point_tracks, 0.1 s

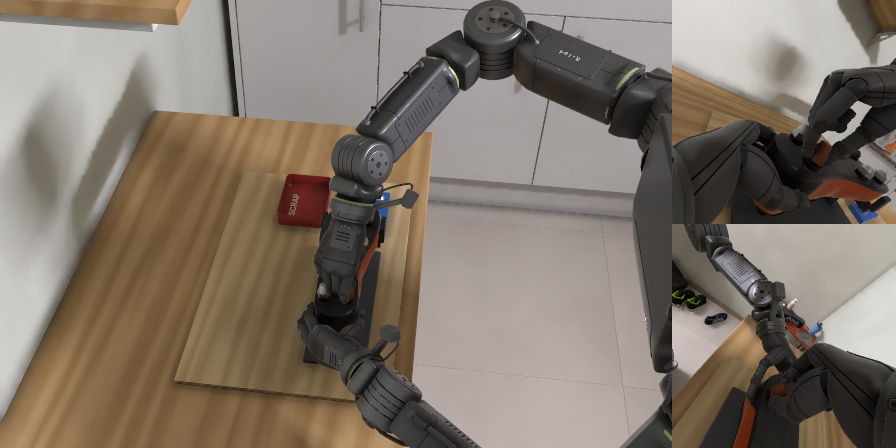R 18 101 1307, 0 72 69, -33 65 -68, 5, tips 13 27 104, 13 52 105, 6 37 53, -8 35 48, -18 35 43. L 2 136 1337, 14 -46 88, 99 10 -11, 59, tips 13 -4 105, 17 -77 105, 4 -76 105, -10 -74 102, -23 -73 92. Base. Camera 1118, 0 -73 -68
0: (347.4, 233.3, 1.224)
1: (349.6, 284.3, 1.316)
2: (344.2, 296.3, 1.299)
3: (0.013, 0.027, 0.104)
4: (0.013, 0.052, 0.105)
5: (0.006, 0.037, 0.053)
6: (-0.008, 0.035, 0.048)
7: (-0.018, 0.035, 0.043)
10: (324.1, 358.2, 1.232)
11: (361.7, 314.2, 1.332)
12: (310.5, 308.6, 1.341)
13: (0.013, -0.004, 0.105)
14: (0.017, -0.077, 0.105)
15: (0.004, -0.076, 0.105)
16: (-0.010, -0.074, 0.102)
17: (-0.023, -0.073, 0.092)
base: (0.000, 0.000, 0.000)

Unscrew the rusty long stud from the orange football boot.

0: (348.1, 232.5, 1.225)
1: (346.5, 285.7, 1.314)
2: (348.6, 295.4, 1.300)
3: (0.014, 0.043, 0.098)
4: (0.016, 0.034, 0.098)
6: (-0.009, 0.035, 0.047)
7: (-0.018, 0.035, 0.042)
10: (323.9, 358.6, 1.231)
11: (356.7, 314.0, 1.333)
12: (315.2, 309.4, 1.340)
13: (0.014, -0.035, 0.100)
14: (0.017, -0.060, 0.105)
15: (0.004, -0.066, 0.104)
16: (-0.010, -0.070, 0.102)
17: (-0.024, -0.074, 0.092)
